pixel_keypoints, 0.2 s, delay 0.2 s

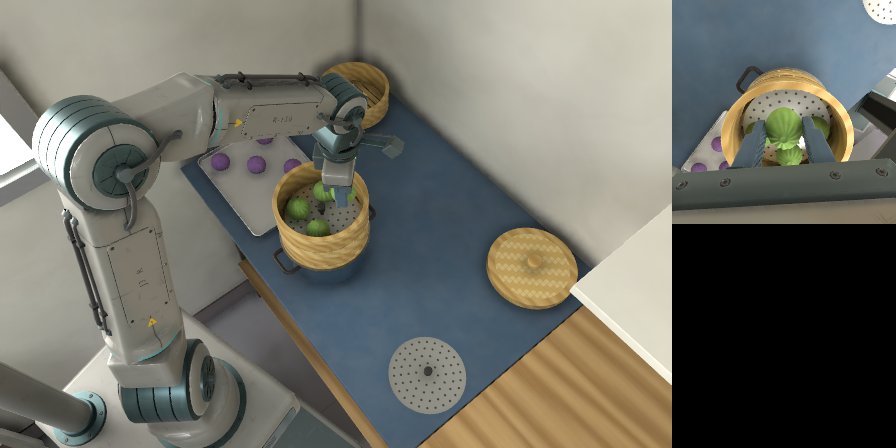R 14 -61 968, 5 51 86, -13 86 -50, 39. Camera 1042, -5 -51 -86

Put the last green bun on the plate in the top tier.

R504414549510453542505488546
